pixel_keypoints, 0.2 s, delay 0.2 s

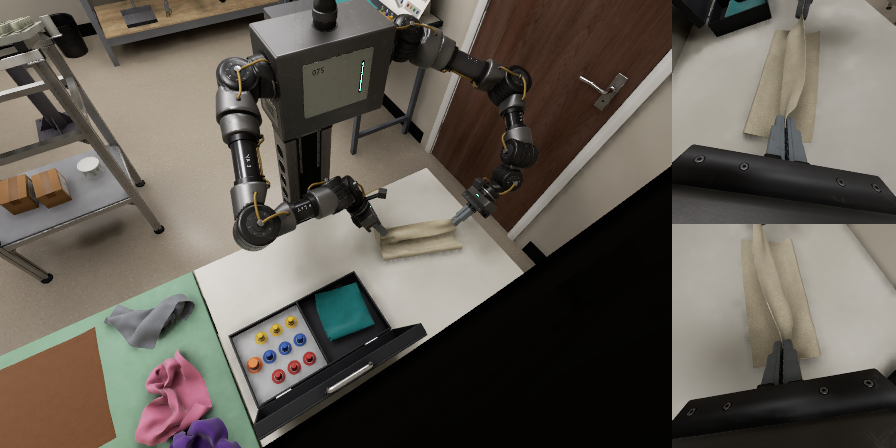R 151 23 1115, 62 56 55, 20 56 -80, 2. L 399 -10 1157, -69 66 29, -20 -56 80, 2. Base. Camera 1835, 5 -54 -84

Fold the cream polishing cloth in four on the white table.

R524476492545507489547510496 L647457493618492490619495497 B500500500
